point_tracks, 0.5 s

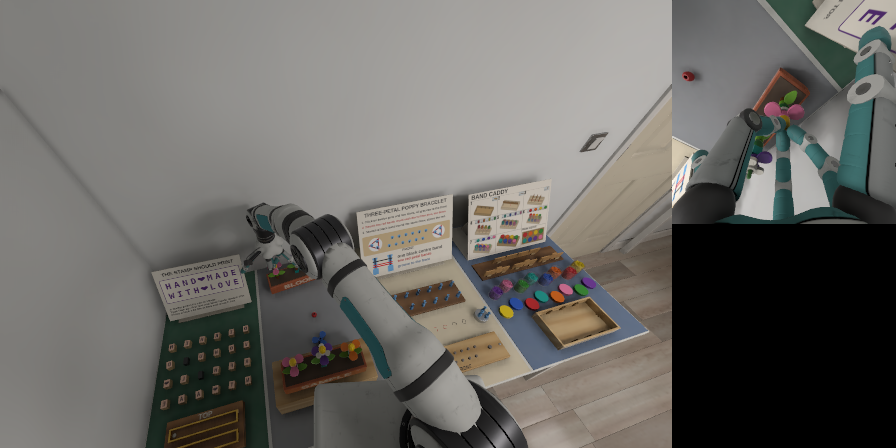R -237 148 1044, 0 69 73, -7 -72 69, 5, tips 0 -10 143, 107 -34 135, 7 9 145, -7 7 145, -107 -35 135. Base. Camera 1009, 0 -69 -73
0: (267.0, 241.9, 0.957)
1: (272.3, 264.8, 1.035)
2: (272.9, 259.4, 1.052)
3: (0.000, -0.010, 0.143)
4: (0.107, -0.034, 0.135)
5: (0.007, 0.009, 0.145)
6: (-0.007, 0.007, 0.145)
7: (-0.107, -0.035, 0.135)
base: (0.000, 0.000, 0.000)

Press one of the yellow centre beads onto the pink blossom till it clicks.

0: (266.9, 242.1, 0.957)
1: (272.1, 266.8, 1.030)
2: (273.1, 258.0, 1.058)
3: (0.000, -0.018, 0.144)
4: (0.108, -0.035, 0.133)
5: (0.012, 0.016, 0.145)
6: (-0.012, 0.016, 0.145)
7: (-0.108, -0.035, 0.134)
